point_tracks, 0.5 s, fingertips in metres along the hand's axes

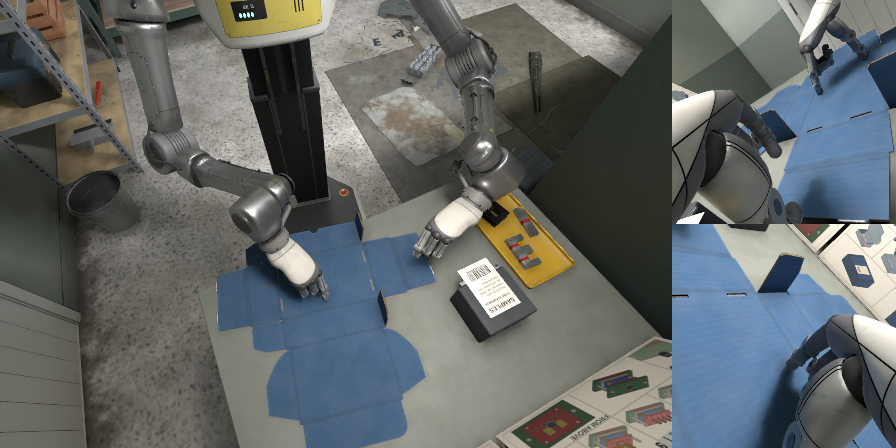R -64 137 795, 4 53 85, 70 59 -40, 71, tips 9 -10 132, 17 106 136, 7 47 80, -11 44 71. L 209 61 783, -23 68 70, 71 -37 60, 30, tips 14 -19 123, 16 -83 124, 7 -47 80, -11 -44 71. Base. Camera 766, -3 -51 -86
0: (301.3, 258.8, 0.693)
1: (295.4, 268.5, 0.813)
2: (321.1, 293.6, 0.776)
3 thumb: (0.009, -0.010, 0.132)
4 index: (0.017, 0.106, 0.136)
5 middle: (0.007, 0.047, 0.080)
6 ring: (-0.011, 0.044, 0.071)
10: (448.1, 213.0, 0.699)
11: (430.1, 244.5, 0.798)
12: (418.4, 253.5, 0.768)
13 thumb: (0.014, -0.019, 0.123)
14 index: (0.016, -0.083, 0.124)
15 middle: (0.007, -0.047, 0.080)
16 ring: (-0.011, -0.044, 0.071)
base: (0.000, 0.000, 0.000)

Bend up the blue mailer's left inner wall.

0: (301.6, 259.6, 0.698)
1: (297.6, 270.9, 0.815)
2: (318.8, 291.7, 0.785)
3 thumb: (0.010, -0.005, 0.133)
4 index: (0.018, 0.099, 0.138)
10: (440.7, 223.3, 0.733)
11: (424.4, 252.3, 0.832)
12: (412.9, 261.3, 0.802)
14 index: (0.017, -0.083, 0.123)
